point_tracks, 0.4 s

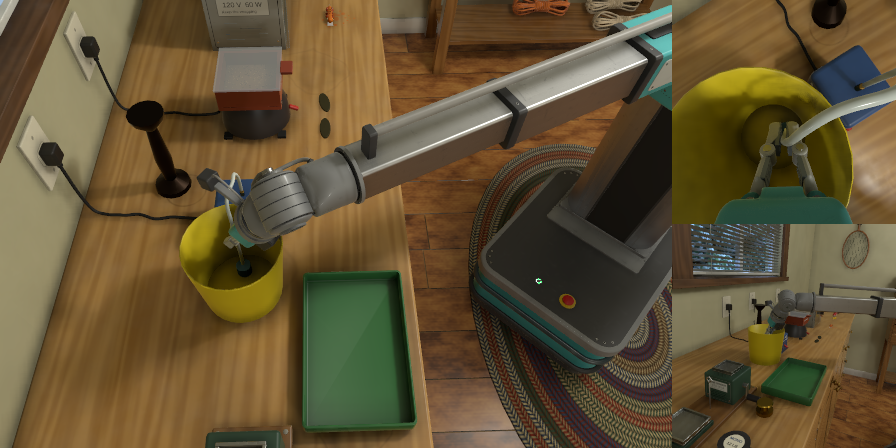R -167 23 866, -49 26 83, 47 -73 50, 5. Camera 839, 0 -56 -83
0: (259.6, 217.0, 0.766)
1: (228.2, 242.5, 0.860)
2: (236.8, 231.3, 0.873)

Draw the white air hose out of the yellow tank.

0: (259.8, 212.2, 0.770)
1: (229.5, 237.1, 0.865)
2: (236.4, 228.1, 0.875)
